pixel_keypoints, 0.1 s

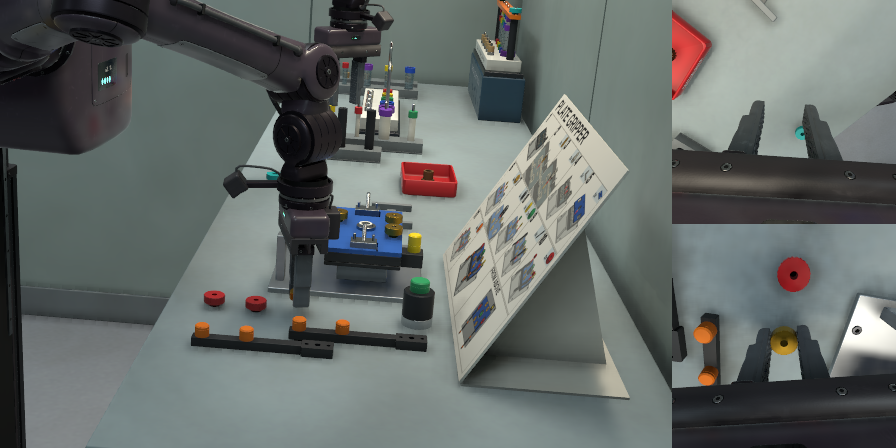R -47 88 1296, -6 95 32, -19 -33 93, 24. L 14 -219 1747, -6 95 32, -83 13 -55, 36. Base. Camera 525, 6 -95 -32

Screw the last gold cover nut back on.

R471423498470562507462554488 L511207500493312500520309500
